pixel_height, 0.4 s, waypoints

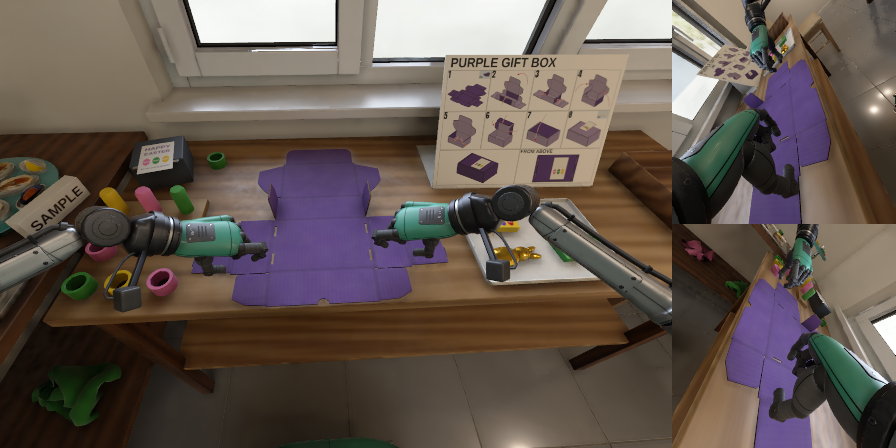R 128 461 334, -13 97 19, -97 -16 17, 31, tips 16 15 107, 16 78 107, 6 44 74, -10 40 66, -22 39 59. L -174 461 298, 12 97 19, -95 17 -28, 31, tips 15 -15 108, 16 -78 108, 6 -44 74, -10 -40 66, -21 -39 60. Base. Head -3 40. Camera 501, 1 75 66, 100 -1 0

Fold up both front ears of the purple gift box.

R399269000492507499499t500500500i500500500m500500500r500500500l500500500 L240285000492494500499t500500500i500500500m500500500r500500500l500500500 B500500500
